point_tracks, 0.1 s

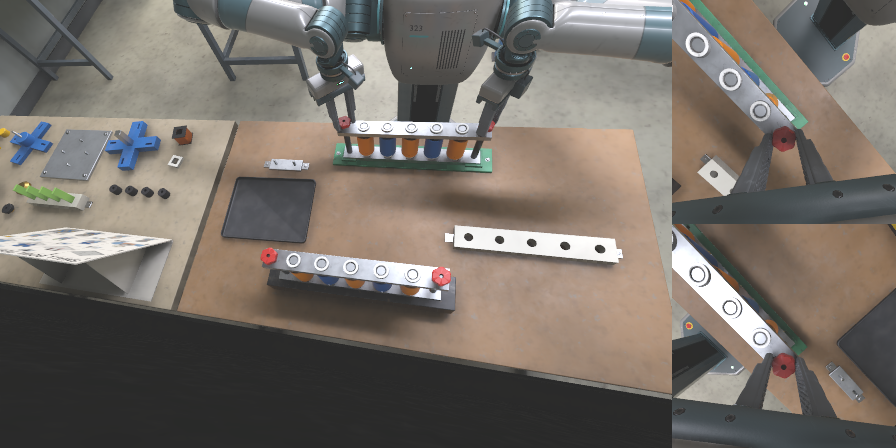R 22 -279 860, 16 38 91, -86 51 -6, 36. L 377 -247 785, 16 39 91, 67 -72 18, 36. Base. Camera 844, -16 -38 -91
0: (336.4, 86.4, 0.751)
1: (352.0, 115.7, 0.862)
2: (334.4, 125.7, 0.858)
10: (501.9, 86.0, 0.676)
11: (493.3, 116.2, 0.790)
12: (480.0, 131.1, 0.780)
base: (0.000, 0.000, 0.000)

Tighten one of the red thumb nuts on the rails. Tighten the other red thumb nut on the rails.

0: (335.6, 86.1, 0.753)
1: (350.7, 120.7, 0.857)
2: (334.3, 119.8, 0.867)
10: (500.5, 86.0, 0.678)
11: (494.8, 121.5, 0.785)
12: (475.3, 125.1, 0.789)
